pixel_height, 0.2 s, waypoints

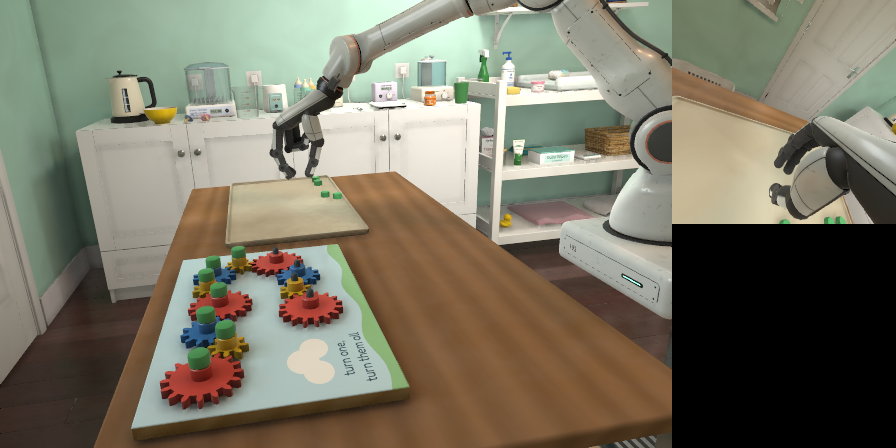R -101 257 1205, 0 100 -1, -97 1 23, 26, tips 22 43 176, 33 90 178, 9 90 178, -14 57 94, -30 55 85. Base. Camera 348, -2 31 95, 100 5 0

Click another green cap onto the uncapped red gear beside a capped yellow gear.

R304164091501504500499t500499500i500500500m500500500r500500500l500500500 B500500500
